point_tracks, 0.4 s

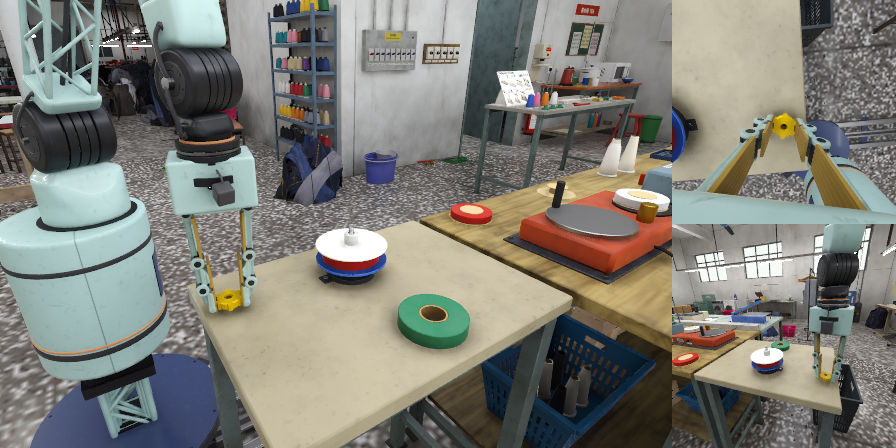R -184 117 658, 0 91 40, -94 13 -30, 41. Camera 402, 0 -92 -40
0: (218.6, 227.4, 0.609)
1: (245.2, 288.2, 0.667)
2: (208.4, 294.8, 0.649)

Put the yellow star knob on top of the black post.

0: (218.2, 225.0, 0.608)
1: (241.9, 286.7, 0.664)
2: (211.3, 292.2, 0.649)
